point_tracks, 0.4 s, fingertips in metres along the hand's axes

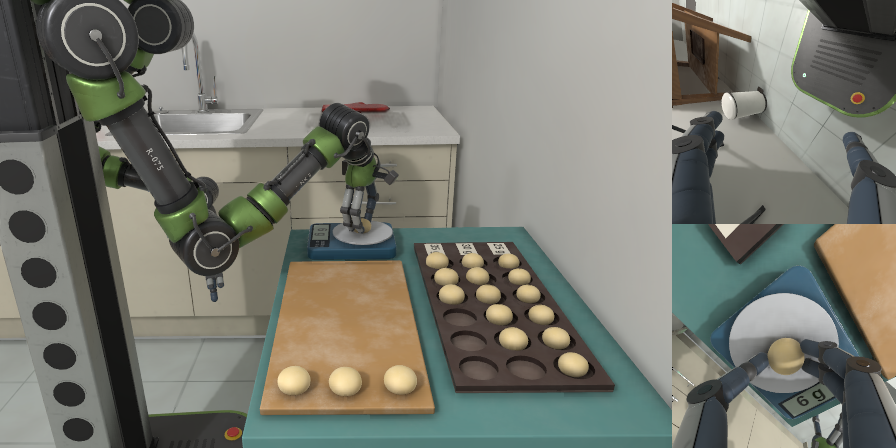R 57 -5 1186, 2 93 38, -52 33 -79, 33, tips 0 -24 145, 12 26 146, -12 26 146. L -296 160 1320, 21 93 -29, -22 33 92, 126, tips 0 75 145, 12 -74 147, -12 -74 147. Base. Camera 1351, -2 -93 -38
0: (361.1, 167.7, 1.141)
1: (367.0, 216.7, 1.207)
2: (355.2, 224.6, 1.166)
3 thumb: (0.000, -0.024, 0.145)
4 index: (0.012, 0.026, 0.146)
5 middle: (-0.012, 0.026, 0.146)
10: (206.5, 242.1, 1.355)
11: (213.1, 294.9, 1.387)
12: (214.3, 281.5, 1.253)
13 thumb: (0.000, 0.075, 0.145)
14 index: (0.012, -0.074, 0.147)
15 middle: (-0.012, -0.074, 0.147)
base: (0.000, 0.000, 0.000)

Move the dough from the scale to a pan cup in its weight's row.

0: (370.8, 163.0, 1.098)
1: (374.5, 215.2, 1.158)
2: (366.3, 220.8, 1.129)
3 thumb: (0.000, -0.017, 0.143)
4 index: (0.012, 0.018, 0.145)
5 middle: (-0.012, 0.018, 0.145)
10: (206.6, 242.1, 1.354)
11: (213.2, 294.9, 1.387)
12: (214.3, 281.5, 1.253)
